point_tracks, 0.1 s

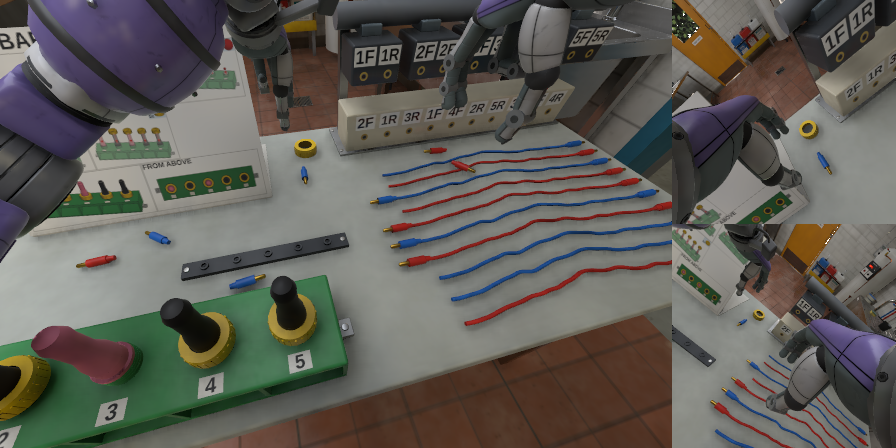R 151 -118 275, 0 64 77, -37 -71 60, 59, tips 15 10 124, 24 84 125, 6 84 125, -10 40 66. L -86 -191 439, 0 65 76, 13 75 -64, 59, tips 15 -10 124, 24 -84 126, 6 -84 125, -10 -40 66. Base. Head 0 50. Camera 1171, 0 -64 -77
0: (550.1, -56.5, 0.183)
1: (507.5, 129.0, 0.252)
2: (454.3, 94.5, 0.299)
3: (0.015, 0.010, 0.124)
4: (0.024, 0.084, 0.125)
5: (0.006, 0.084, 0.125)
6: (-0.010, 0.040, 0.066)
10: (270.3, 20.3, 0.348)
11: (283.5, 120.8, 0.413)
12: (283.5, 98.3, 0.464)
13: (0.015, -0.010, 0.124)
14: (0.024, -0.084, 0.126)
15: (0.006, -0.084, 0.125)
16: (-0.010, -0.040, 0.066)
base: (0.000, 0.000, 0.000)
head: (0.001, 0.874)

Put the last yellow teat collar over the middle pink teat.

0: (550.3, -56.4, 0.183)
1: (507.6, 129.1, 0.251)
2: (454.2, 94.4, 0.299)
6: (-0.010, 0.041, 0.065)
10: (282.3, 25.2, 0.392)
11: (296.8, 114.6, 0.460)
12: (287.9, 95.0, 0.509)
14: (0.024, -0.083, 0.126)
